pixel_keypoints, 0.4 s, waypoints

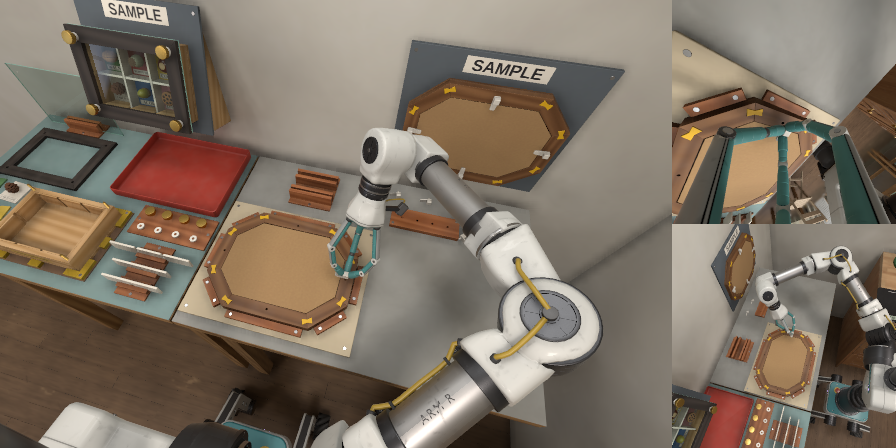R 25 108 740, -23 82 52, -18 49 -85, 4, tips 0 -5 196, 9 3 198, -10 4 198. Base. Camera 1583, 1 -55 -84

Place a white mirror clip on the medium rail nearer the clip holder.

R524507506511567501509574509t500505499i483494493m518495493 B500500500
